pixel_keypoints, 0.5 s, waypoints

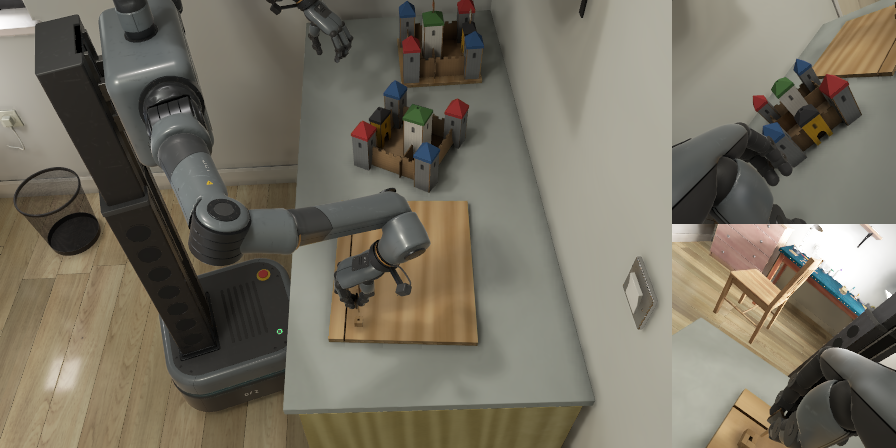R 42 160 1325, 8 64 77, -99 -2 12, 0, tips 16 38 124, 24 55 125, 6 54 125, -13 42 58. L -19 -469 1740, 9 63 77, -85 -35 38, 45, tips 17 -16 123, 26 -78 124, 6 -78 124, -15 -78 121. Base. Camera 1232, -8 -63 -77

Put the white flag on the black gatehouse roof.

R519493513526547512516546513t500508498i500496499m500496499r500499500 L488186500481239501503248499t500500500i500500500m500500500r500499500 B500500500
